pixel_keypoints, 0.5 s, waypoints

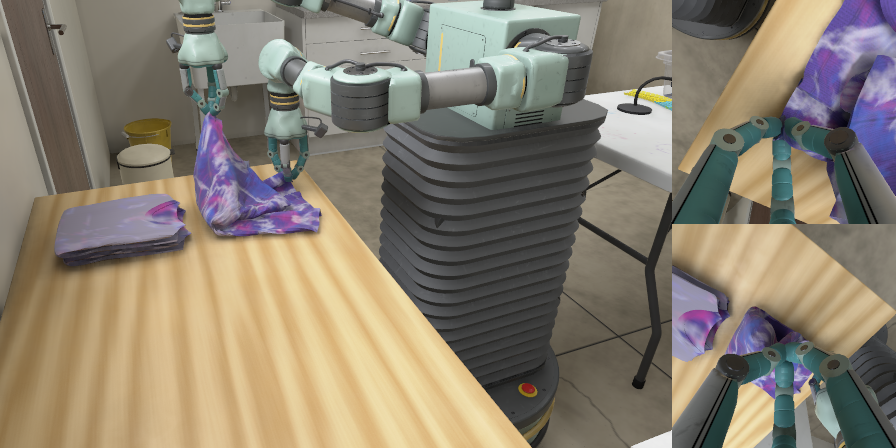R -260 -238 1084, 0 87 49, 92 -20 35, 0, tips 0 -4 147, 5 4 148, -11 7 145. L -104 -111 1160, 1 87 48, -4 48 -87, 4, tips 0 8 147, 8 -6 148, -9 -8 147. Base. Camera 509, 0 -87 -49

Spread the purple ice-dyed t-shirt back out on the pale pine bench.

R371219502367312496388307506t500523485i471482475m524486483 L450318475451406468455394484t500476485i472517477m528518477 B500500500
